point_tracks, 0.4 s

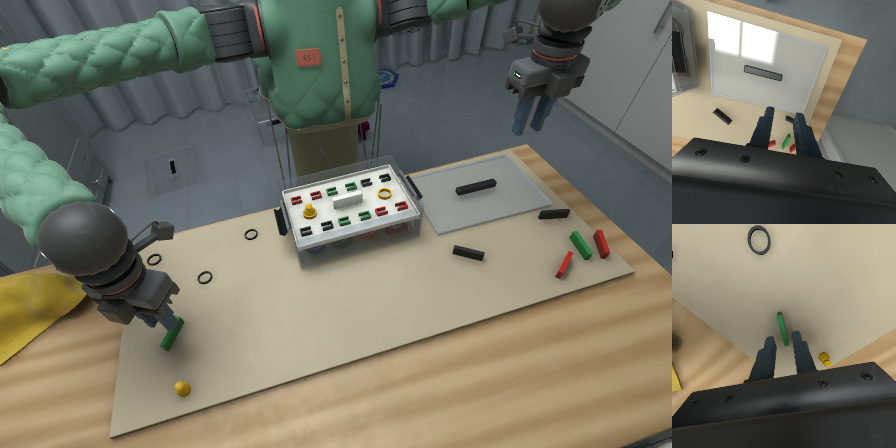R -281 155 588, 8 66 74, 97 12 -21, 24. L 351 -181 669, 7 67 74, 96 -25 13, 28. Camera 587, -8 -66 -74
0: (122.0, 278.4, 0.499)
1: (148.3, 317.2, 0.592)
2: (172.0, 322.0, 0.583)
10: (550.9, 58.6, 0.580)
11: (538.5, 121.4, 0.672)
12: (515.1, 127.0, 0.666)

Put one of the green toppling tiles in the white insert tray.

0: (133.9, 291.3, 0.523)
1: (157.4, 326.6, 0.617)
2: (180.3, 331.3, 0.608)
10: (550.8, 59.0, 0.580)
11: (538.5, 121.7, 0.672)
12: (515.1, 127.3, 0.665)
